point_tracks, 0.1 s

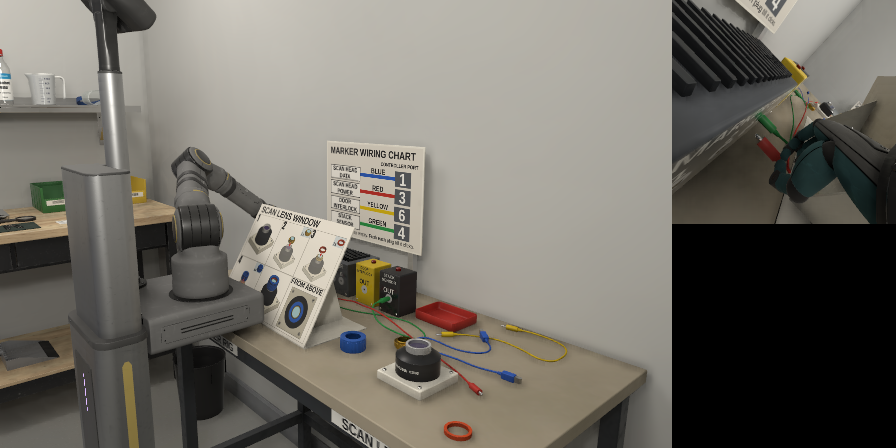R -102 160 1609, 14 98 12, 66 0 -75, 0, tips 15 32 90, 16 44 91, 5 37 53. Base. Camera 531, 0 -98 -21
0: (295.4, 237.2, 1.594)
1: (299.3, 275.8, 1.616)
2: (303.3, 276.3, 1.601)
3: (0.015, 0.032, 0.090)
4: (0.016, 0.044, 0.091)
5: (0.005, 0.037, 0.053)
base: (0.000, 0.000, 0.000)

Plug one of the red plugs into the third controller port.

0: (295.7, 237.9, 1.594)
1: (299.4, 276.5, 1.617)
2: (303.4, 277.0, 1.602)
3: (0.018, 0.050, 0.078)
4: (0.020, 0.027, 0.078)
5: (0.005, 0.038, 0.053)
